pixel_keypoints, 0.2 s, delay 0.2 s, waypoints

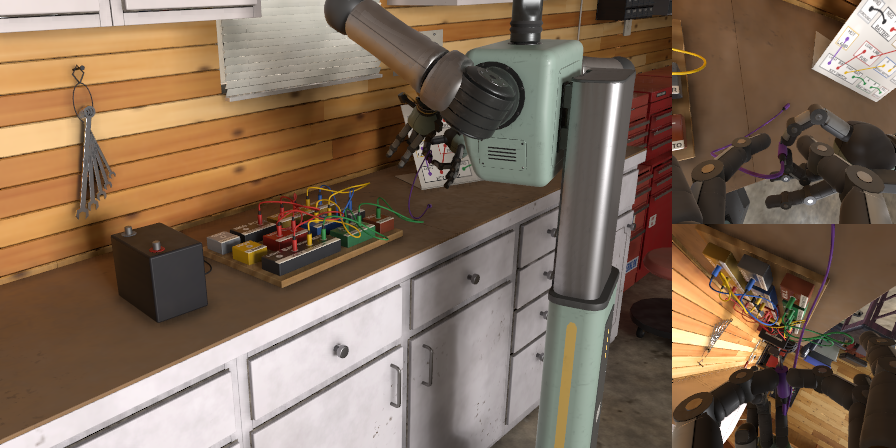R 261 -173 1872, -78 56 -28, 63 67 -39, 6, tips 0 -14 129, 23 78 145, 0 10 129, -23 78 145. L 237 -225 1840, 3 48 88, 77 -57 29, 25, tips 0 22 145, 23 -103 129, 0 -21 147, -23 -102 129. Base. Camera 658, -2 -94 -33

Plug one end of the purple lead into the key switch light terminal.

R623372500590403499594409501t500507495i500500500m500489493r500501499 L593345503593380502583390504t500501500i500500500m500500500r500500500 B500500500
